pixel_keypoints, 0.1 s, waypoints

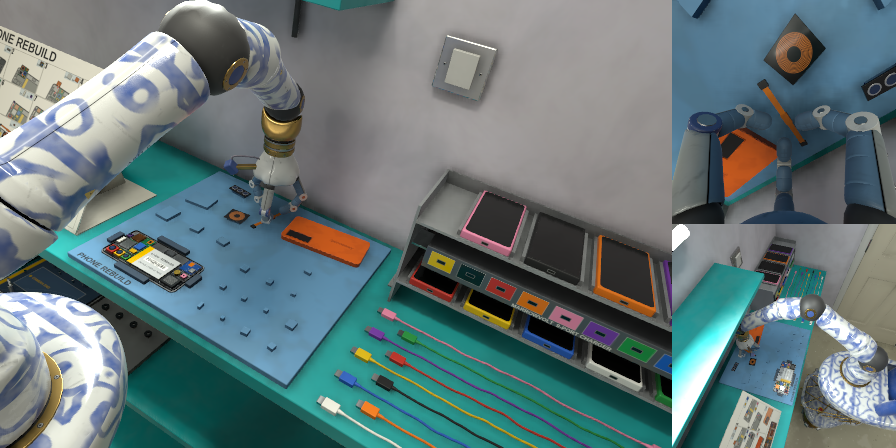R -135 -22 950, -16 80 57, 19 -54 82, 29, tips 0 -24 132, 19 11 132, -19 11 133. Base. Camera 1375, 17 -80 -57

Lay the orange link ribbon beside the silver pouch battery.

R442411502433492505439477499t500501498i493496497m507496496 B500500500
